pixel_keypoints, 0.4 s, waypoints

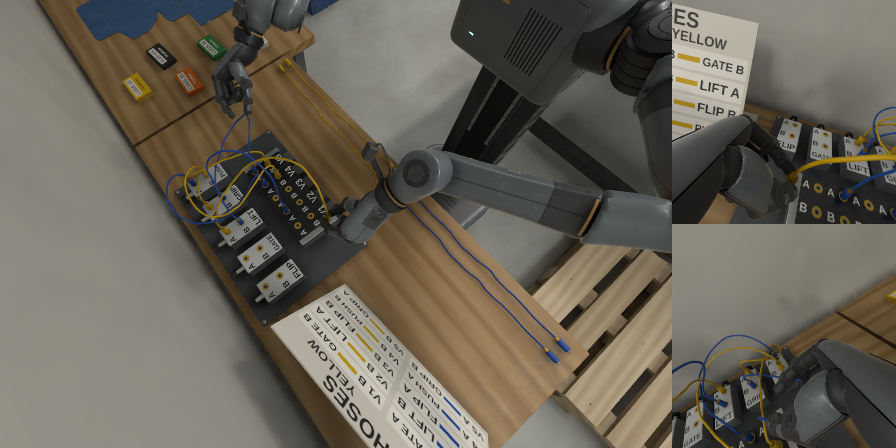R -222 -262 705, 22 94 26, -94 13 32, 10, tips 17 28 124, 25 65 125, 6 44 75, -13 40 67. L -10 -13 642, -54 -10 83, 35 -93 11, 0, tips 16 -36 123, 24 -58 124, 6 -45 63, -14 -42 56. Base. Camera 754, -5 -34 -94

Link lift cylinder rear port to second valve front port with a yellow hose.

R397233564422305554411313549t501500500i500500501m500500500r500500500 L518478523487464520483476521t505481493i498518491m500500500r500500500 B500500500
